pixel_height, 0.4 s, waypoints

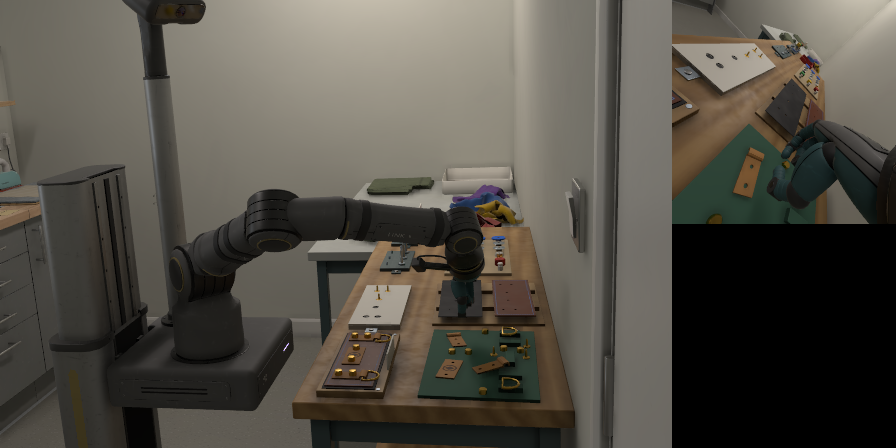R 209 491 1359, 0 100 -1, 28 1 96, 5, tips 14 27 90, 15 52 91, 5 36 62. Base. Camera 546, -1 22 98, 100 6 0

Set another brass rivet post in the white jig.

R493336040501504499500t500500500i500499500m500500500 B500500500
